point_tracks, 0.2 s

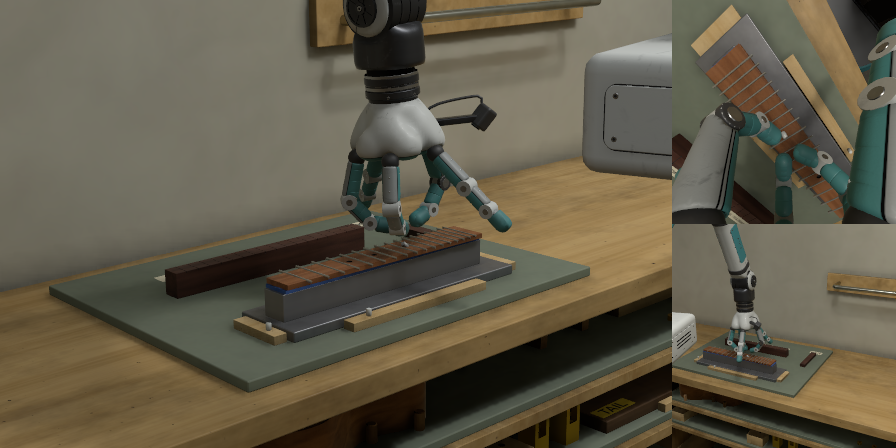R 78 7 1258, 10 96 26, -76 25 -61, 20, tips 0 -18 133, 113 -37 129, 10 15 133, -11 14 133, -108 -35 133. Base. Camera 415, -2 -97 -26
0: (394.6, 123.9, 1.226)
1: (416.9, 224.4, 1.270)
2: (391.3, 233.4, 1.246)
3: (0.000, -0.018, 0.133)
4: (0.113, -0.037, 0.129)
5: (0.010, 0.015, 0.133)
6: (-0.011, 0.014, 0.133)
7: (-0.108, -0.035, 0.133)
base: (0.000, 0.000, 0.000)

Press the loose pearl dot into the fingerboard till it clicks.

0: (401.4, 132.6, 1.228)
1: (414.4, 234.6, 1.271)
2: (390.7, 241.1, 1.248)
3: (0.000, -0.017, 0.132)
4: (0.112, -0.036, 0.130)
5: (0.010, 0.013, 0.132)
6: (-0.010, 0.014, 0.132)
7: (-0.112, -0.036, 0.130)
